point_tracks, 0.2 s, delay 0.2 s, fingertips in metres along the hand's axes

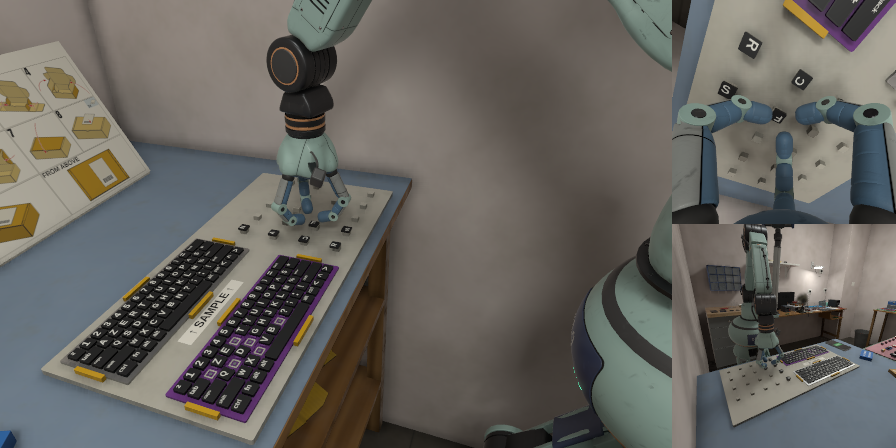R -42 -9 789, 2 86 51, -95 -14 26, 26, tips 0 -21 133, 18 10 132, -18 11 133. Base. Camera 435, -2 -85 -52
0: (305.8, 149.3, 0.727)
1: (322.6, 219.5, 0.783)
2: (296.3, 215.7, 0.795)
3 thumb: (0.000, -0.021, 0.133)
4 index: (0.018, 0.010, 0.132)
5 middle: (-0.018, 0.011, 0.133)
base: (0.000, 0.000, 0.000)

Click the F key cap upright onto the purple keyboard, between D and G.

0: (307.5, 157.6, 0.745)
1: (323.6, 225.8, 0.800)
2: (298.1, 221.3, 0.814)
3 thumb: (0.000, -0.021, 0.132)
